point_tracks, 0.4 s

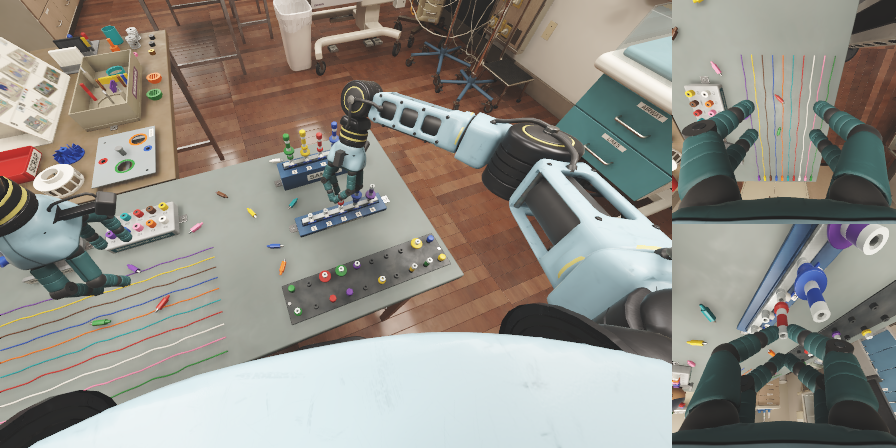R 6 -72 619, -21 79 58, 83 46 -32, 4, tips 18 -11 129, 19 9 131, -19 5 130, -19 -4 131. L -344 56 376, 0 49 87, 35 81 -46, 61, tips 18 38 131, 19 -39 131, -19 -38 131, -19 38 131. Base. Head -10 60. Camera 608, 0 -50 -87
0: (349.1, 147.5, 0.549)
1: (333.3, 191.9, 0.622)
2: (341.3, 195.9, 0.615)
3: (0.018, -0.011, 0.129)
4: (0.019, 0.009, 0.131)
5: (-0.019, 0.005, 0.130)
6: (-0.019, -0.004, 0.131)
10: (21.2, 220.0, 0.272)
11: (106.4, 284.6, 0.358)
12: (110.2, 237.6, 0.395)
13: (0.018, 0.038, 0.131)
14: (0.019, -0.039, 0.131)
15: (-0.019, -0.038, 0.131)
16: (-0.019, 0.038, 0.131)
base: (0.000, 0.000, 0.000)
head: (-0.173, 1.050)

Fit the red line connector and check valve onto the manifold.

0: (348.8, 152.1, 0.560)
1: (334.0, 195.6, 0.633)
2: (340.6, 198.9, 0.626)
3: (0.018, 0.013, 0.115)
4: (0.020, -0.030, 0.101)
5: (-0.019, -0.030, 0.100)
6: (-0.019, 0.033, 0.099)
10: (20.9, 220.1, 0.272)
11: (106.3, 284.8, 0.358)
12: (110.1, 237.8, 0.395)
14: (0.019, -0.038, 0.131)
15: (-0.019, -0.039, 0.131)
